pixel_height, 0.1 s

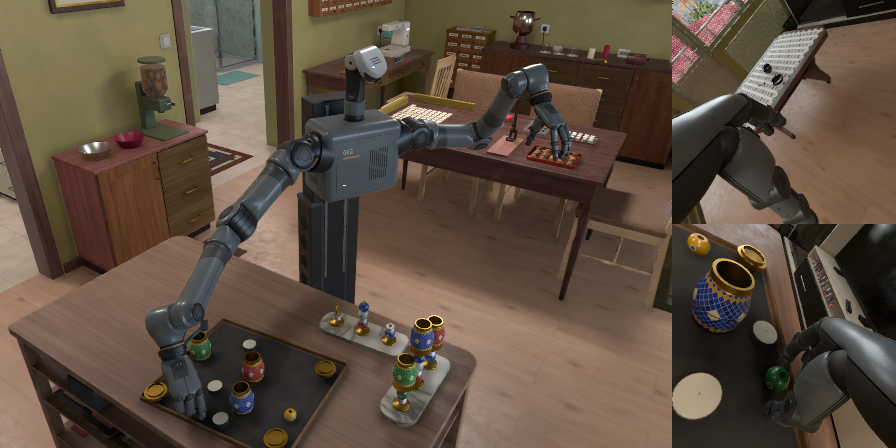R -321 995 875, 0 100 -1, 48 0 -88, 24, tips 17 19 123, 26 74 125, 6 43 75, -13 40 67. L 652 575 1534, 0 100 0, -49 0 87, 96, tips 17 13 122, 29 -106 123, 6 -107 125, -18 -107 121. Camera 1020, 1 49 87, 100 -2 0

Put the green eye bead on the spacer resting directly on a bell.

R192406025500500500499t500500500i500500500m500500499r500500500 L542147445
